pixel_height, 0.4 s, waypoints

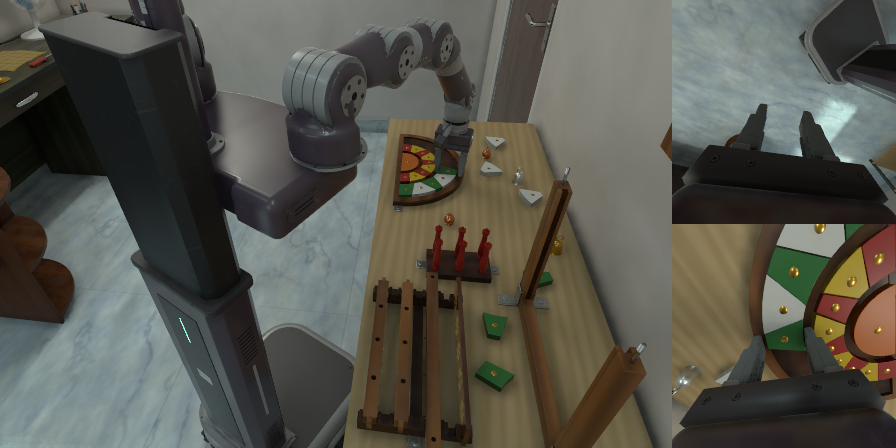R 291 710 1065, 0 100 0, -91 0 41, 56. L -431 593 1065, 0 100 0, 5 0 -100, 47. Base. Camera 745, -3 65 76, 100 4 0

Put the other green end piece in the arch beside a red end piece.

R453139133500503501495 L186141151500500500500 B500500500
